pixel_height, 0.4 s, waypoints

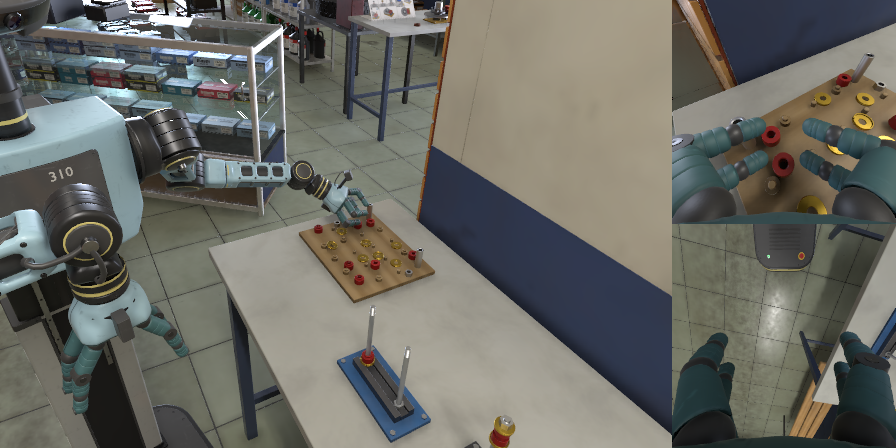R -252 510 407, 0 100 0, 74 0 67, 112, tips 19 -66 131, 19 66 131, -19 66 131, -19 -66 131. L 112 746 1131, 86 50 -10, -12 0 -99, 30, tips 19 23 109, 19 -23 109, -19 -23 109, -19 23 109. Base. Camera 802, 2 57 82, 100 -3 0

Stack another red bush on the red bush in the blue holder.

R127364292 L365222032500500500499t500499500i500500500m500500500r500500500 B500500500
